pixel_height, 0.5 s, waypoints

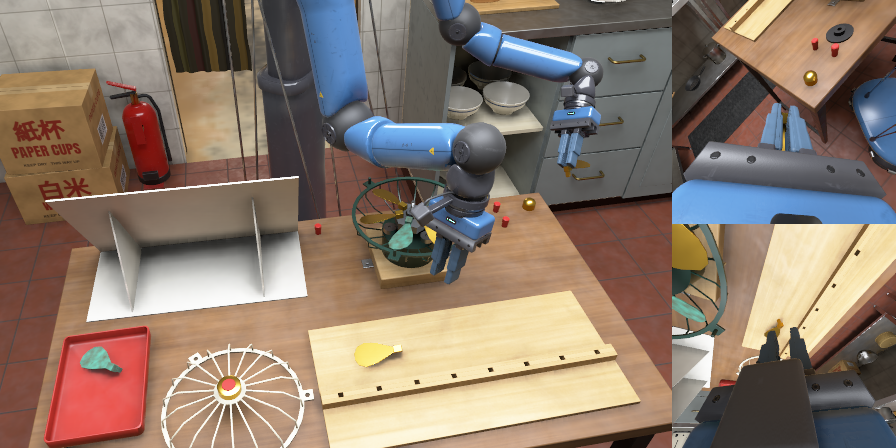R 173 727 697, -13 98 -15, 70 -2 -71, 19. L 520 823 1131, -28 57 -77, -65 48 59, 11. Base. Camera 901, -1 67 75, 100 1 0

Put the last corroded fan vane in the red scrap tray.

R410200183469453522500 L566160079500500500490 B500500500
